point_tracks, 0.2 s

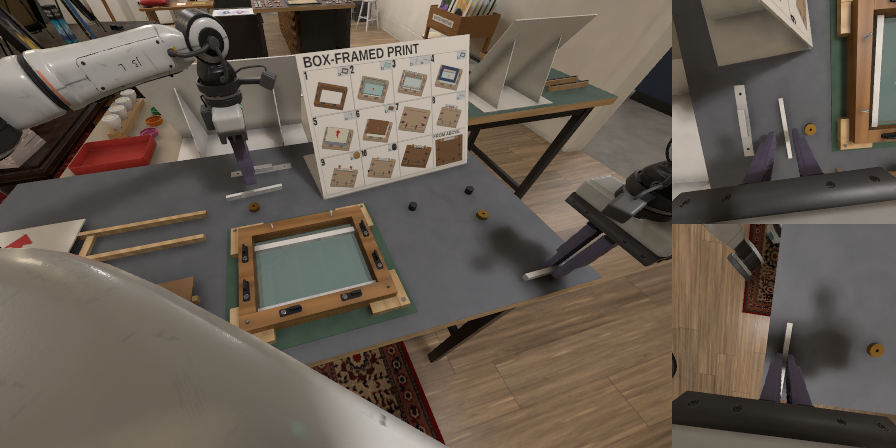R 415 81 461, 0 64 77, -26 -74 62, 8. L -200 -116 570, 0 64 76, 32 73 -61, 30. Base. Camera 423, 0 -64 -77
0: (612.2, 225.5, 0.369)
1: (563.0, 272.7, 0.452)
2: (550.7, 260.0, 0.469)
10: (231.8, 123.5, 0.478)
11: (249.5, 179.6, 0.555)
12: (247.3, 166.6, 0.585)
base: (0.000, 0.000, 0.000)

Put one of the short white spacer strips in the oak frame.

0: (627.5, 213.0, 0.348)
1: (572.7, 264.5, 0.432)
2: (560.0, 251.9, 0.449)
10: (231.8, 123.4, 0.478)
11: (249.5, 179.5, 0.554)
12: (247.3, 166.5, 0.585)
